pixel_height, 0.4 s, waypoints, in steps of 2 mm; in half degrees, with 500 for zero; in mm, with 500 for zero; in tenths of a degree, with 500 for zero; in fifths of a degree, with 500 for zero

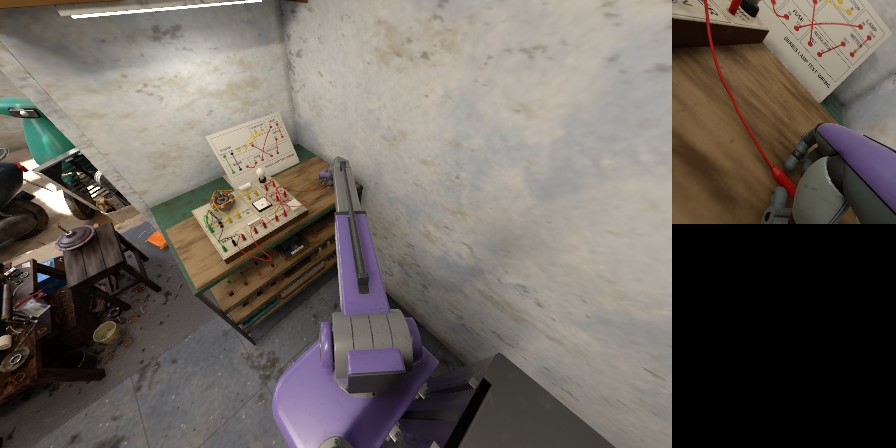R -52 810 954, 7 100 6, -68 0 74, 7, tips 18 29 105, 18 66 105, 7 35 79, -8 30 70, -18 31 62. Base. Head -42 50. Camera 1673, 0 76 65, 100 0 0

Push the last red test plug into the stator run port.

R325181448500500500499t500500500i500500500m499501507r500502506l500501504 B500500500
